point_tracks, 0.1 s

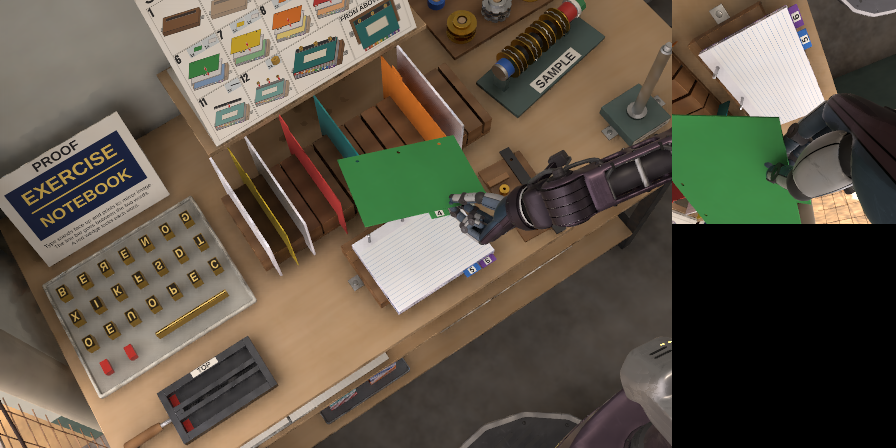R 184 -34 1270, -83 -34 44, 8 71 70, 0, tips 12 34 103, 20 42 105, 5 42 105, -8 35 47, -18 35 43. Base. Camera 1413, -9 -38 -92
0: (527.7, 227.9, 1.217)
1: (455.2, 196.0, 1.263)
2: (454.9, 205.5, 1.277)
3: (0.012, 0.034, 0.103)
4: (0.020, 0.042, 0.105)
5: (0.005, 0.042, 0.105)
6: (-0.008, 0.035, 0.047)
7: (-0.018, 0.035, 0.043)
base: (0.000, 0.000, 0.000)

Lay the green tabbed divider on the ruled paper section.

0: (537.2, 240.4, 1.248)
1: (462.5, 214.4, 1.287)
2: (462.9, 222.2, 1.303)
3: (0.017, 0.067, 0.083)
4: (0.014, 0.024, 0.096)
5: (0.003, 0.026, 0.094)
